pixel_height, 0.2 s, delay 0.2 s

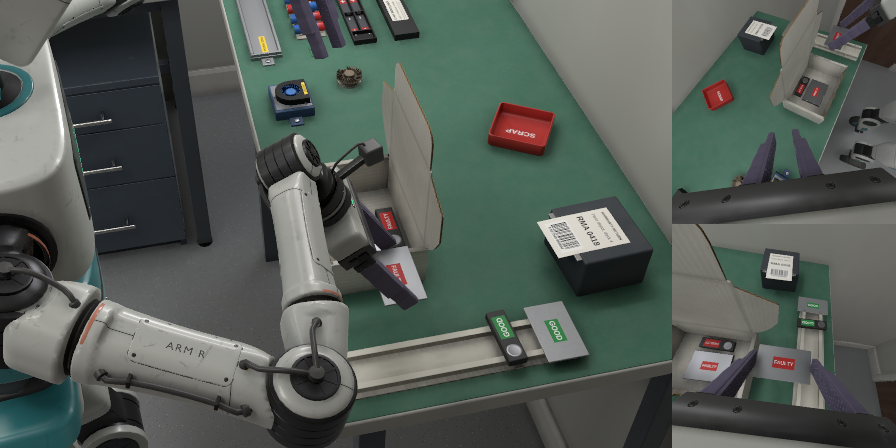R 77 944 848, 53 84 12, 22 0 -98, 99. L -16 844 1236, 33 89 -30, -67 0 -74, 30. Base. Camera 1061, 0 71 70, 100 0 0

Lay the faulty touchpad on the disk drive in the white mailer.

R368223114500500500481 L327044216 B500500500
